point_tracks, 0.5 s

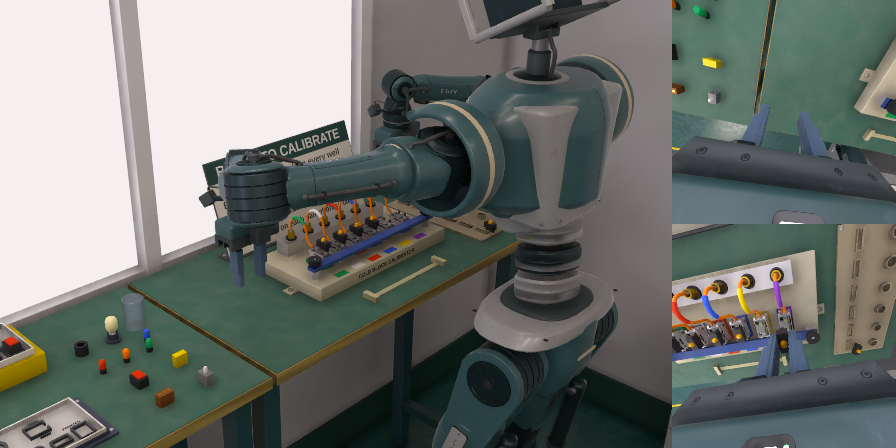R 135 -108 1900, 0 91 42, 67 -32 67, 14. L -157 92 1528, 0 91 42, 69 -31 66, 40. Base. Camera 849, 0 -91 -42
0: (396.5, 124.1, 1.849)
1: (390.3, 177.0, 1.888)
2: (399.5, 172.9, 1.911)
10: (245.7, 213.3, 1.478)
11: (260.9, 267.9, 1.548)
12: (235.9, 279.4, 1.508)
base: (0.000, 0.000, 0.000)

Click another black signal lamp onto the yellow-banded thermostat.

0: (388.3, 154.4, 1.839)
1: (383.9, 206.1, 1.883)
2: (389.7, 203.5, 1.896)
10: (245.7, 213.3, 1.477)
11: (260.9, 267.9, 1.548)
12: (235.9, 279.3, 1.508)
